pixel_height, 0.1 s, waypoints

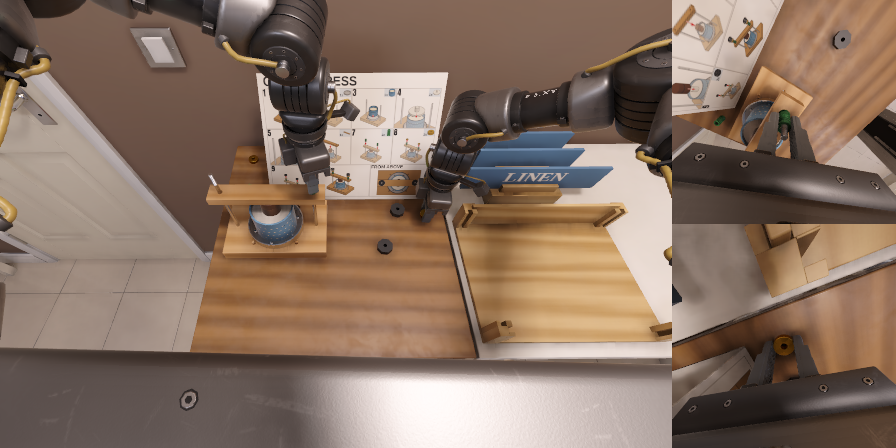R 232 627 417, 1 100 0, -12 0 -99, 27. L -49 451 369, 0 100 0, 32 0 -95, 16. Base. Camera 641, 0 85 52, 100 0 0

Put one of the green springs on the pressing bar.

R425211015500502501492 L310183189500500499493 B500500500
